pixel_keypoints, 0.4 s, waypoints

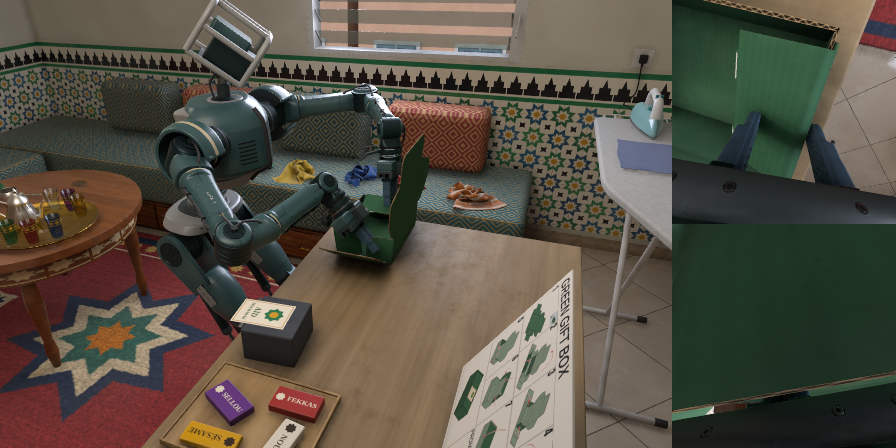R 101 60 1339, 65 76 5, 44 -42 79, 2. L 160 -70 1505, 3 97 25, 40 -24 89, 49. Base. Camera 725, -2 -88 -47

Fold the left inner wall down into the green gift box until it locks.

R508482502537536505539532500 L548412500557466500551476507 B500500500
